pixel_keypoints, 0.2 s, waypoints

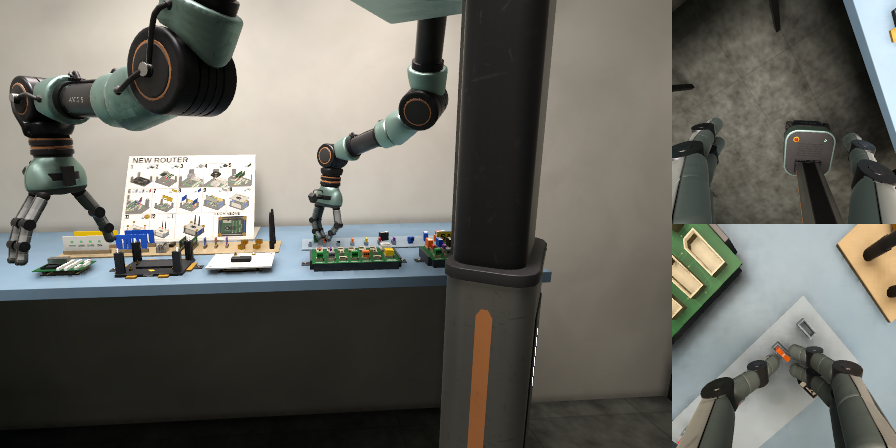R -33 33 1233, -10 97 21, -80 -20 56, 10, tips 0 -14 145, 12 13 147, -12 13 147. L -457 34 701, 1 98 21, 49 -19 85, 126, tips 0 75 145, 12 -74 147, -12 -74 147. Base. Camera 334, -1 -98 -21

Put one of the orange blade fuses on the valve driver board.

R492459501491518503485516499t500504500i500495500m500495500 L221423500273514500184544500 B500500500
